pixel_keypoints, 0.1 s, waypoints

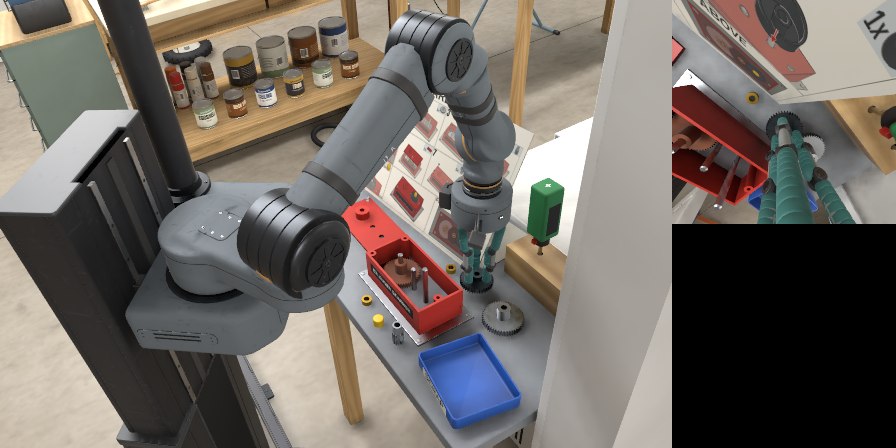R 265 91 1109, 11 76 64, 88 -37 30, 21. Base. Camera 1722, -11 -76 -64

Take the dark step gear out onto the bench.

R641506507634580510643574504 B500500500
